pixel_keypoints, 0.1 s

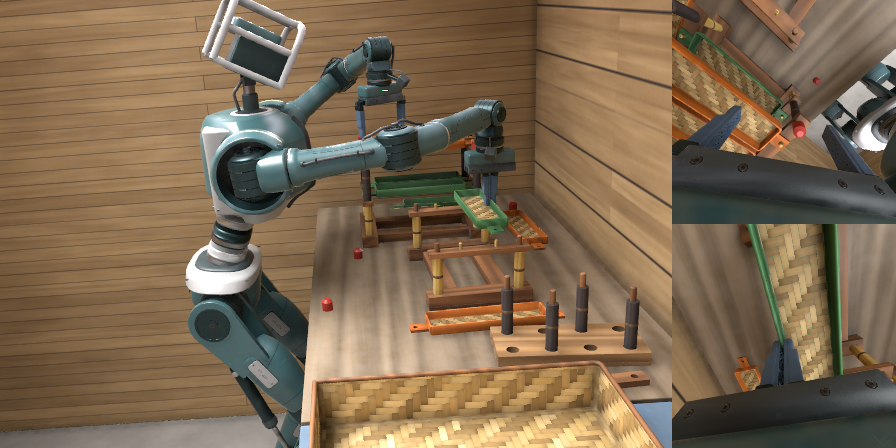R 369 -57 1670, 8 95 31, -100 9 -2, 3. L 122 -248 1842, 7 94 32, -87 22 -44, 110. Base. Camera 1478, -8 -95 -31

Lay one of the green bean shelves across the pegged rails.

R651394500655466500649468500 L542291500 B500500500
